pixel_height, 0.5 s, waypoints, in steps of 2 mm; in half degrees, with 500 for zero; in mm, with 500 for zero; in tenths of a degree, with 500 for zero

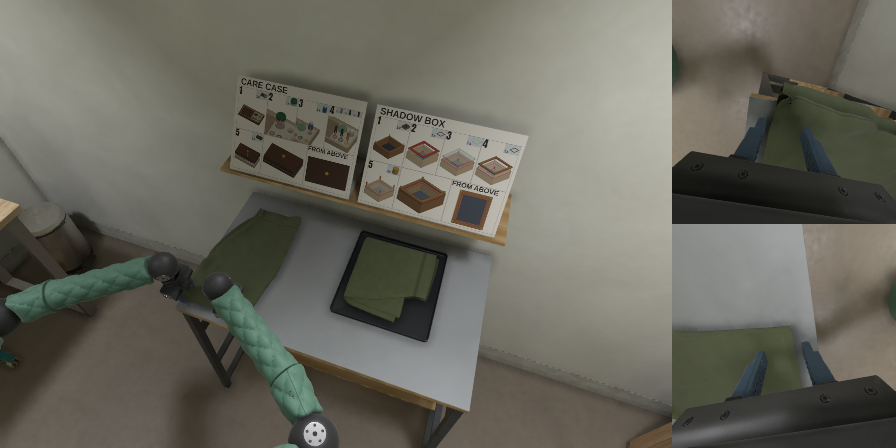R -323 1265 679, 5 99 16, -32 17 -93, 48. L -500 1263 748, 5 99 15, 33 -16 93, 48. Base. Camera 2101, 0 77 64, 100 -1 0

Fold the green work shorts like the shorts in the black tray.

R236313410500500500500 L188295409500500500500 B500500500
